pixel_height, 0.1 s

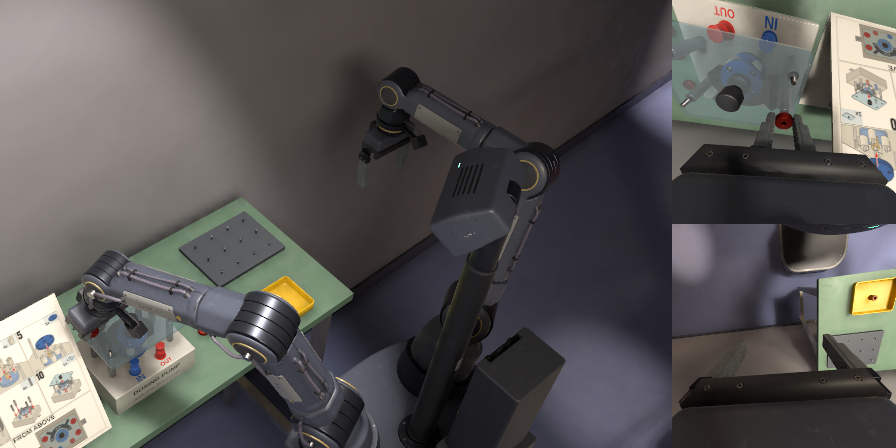R 253 1223 1399, 0 100 0, -74 0 -67, 110. L -299 1332 991, -24 95 20, -64 0 -76, 25. Base. Camera 1479, 9 71 70, 99 -12 0

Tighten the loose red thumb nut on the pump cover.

R380169256 L091328147500499500515 B500500500
